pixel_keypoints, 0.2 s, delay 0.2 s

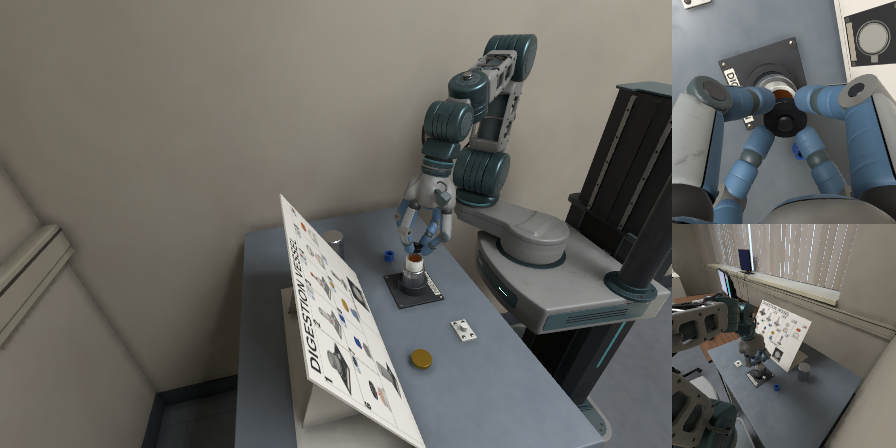R 179 43 718, -14 92 38, -66 -37 66, 32, tips 0 -23 157, 25 0 157, 0 28 157, -26 0 157. Base. Camera 572, -7 -84 -54

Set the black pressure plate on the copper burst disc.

R584464479585541510572531496t500509496i487501494m500487494r512501495 B500500500
